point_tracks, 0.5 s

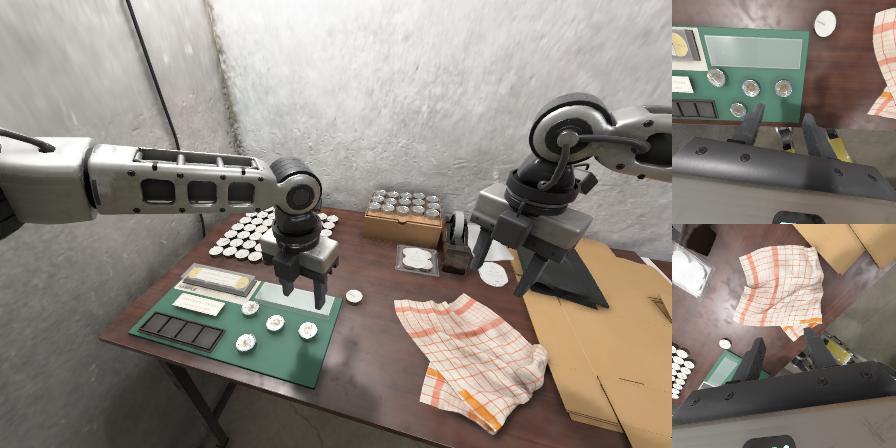R 238 73 400, 0 82 57, 60 45 -65, 54. L -56 121 472, 0 82 58, 90 26 -36, 54. Base. Head -5 35. Camera 1256, 0 -82 -57
0: (531.6, 201.9, 0.332)
1: (474.3, 259.1, 0.425)
2: (525.0, 288.4, 0.376)
10: (297.4, 238.6, 0.402)
11: (321.5, 300.9, 0.458)
12: (285.0, 285.9, 0.485)
base: (0.000, 0.000, 0.000)
head: (-0.093, 0.611)

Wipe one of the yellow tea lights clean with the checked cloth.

0: (533.2, 202.3, 0.331)
1: (475.4, 259.4, 0.424)
2: (526.3, 288.8, 0.375)
10: (298.3, 238.7, 0.403)
11: (322.2, 300.9, 0.459)
12: (285.7, 285.9, 0.485)
base: (0.017, 0.001, 0.083)
